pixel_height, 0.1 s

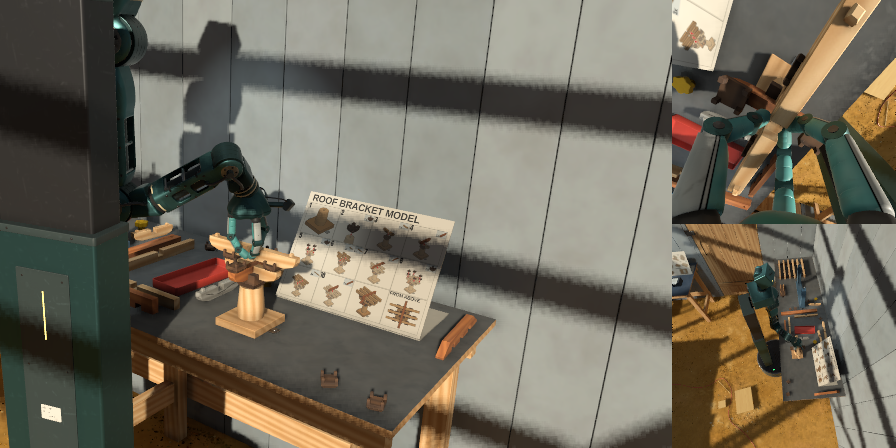R -168 511 1421, 4 100 3, -51 4 -86, 14, tips 0 -27 153, 9 5 149, -7 4 152. Base. Camera 696, 2 29 96, 100 -7 0

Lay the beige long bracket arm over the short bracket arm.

R249252185500500500507t500496499i503502500m497502500
